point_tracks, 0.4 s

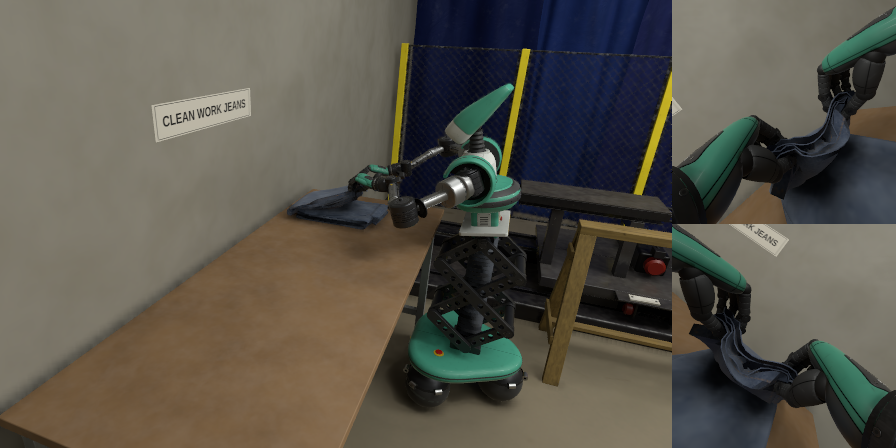R 128 -198 2203, -68 67 29, -73 -63 -26, 4, tips 16 40 124, 21 61 127, 4 58 127, -13 51 122, -27 53 109. L 86 -156 2092, -53 51 68, 54 82 -19, 2, tips 22 -41 124, 23 -60 127, 4 -57 125, -12 -51 119, -28 -53 109. Base. Camera 1620, 4 -92 -39
0: (379.0, 164.7, 2.167)
1: (363.2, 183.8, 2.206)
2: (359.6, 180.5, 2.200)
3: (0.016, 0.040, 0.124)
4: (0.021, 0.061, 0.127)
5: (0.004, 0.058, 0.127)
6: (-0.013, 0.051, 0.122)
7: (-0.027, 0.053, 0.109)
10: (368.9, 173.8, 2.011)
11: (355.1, 191.0, 2.090)
12: (352.4, 187.1, 2.095)
13: (0.022, -0.041, 0.124)
14: (0.023, -0.060, 0.127)
15: (0.004, -0.057, 0.125)
16: (-0.012, -0.051, 0.119)
17: (-0.028, -0.053, 0.109)
base: (0.000, 0.000, 0.000)

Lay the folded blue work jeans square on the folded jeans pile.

0: (384.5, 172.3, 2.176)
1: (368.5, 191.1, 2.213)
2: (365.5, 188.4, 2.208)
3: (0.017, 0.061, 0.116)
4: (0.020, 0.045, 0.121)
5: (0.004, 0.050, 0.123)
6: (-0.013, 0.050, 0.122)
7: (-0.027, 0.052, 0.109)
10: (375.0, 181.9, 2.020)
11: (361.0, 198.7, 2.098)
12: (358.6, 195.2, 2.102)
13: (0.022, -0.080, 0.101)
14: (0.020, -0.034, 0.114)
15: (0.005, -0.046, 0.120)
16: (-0.012, -0.052, 0.120)
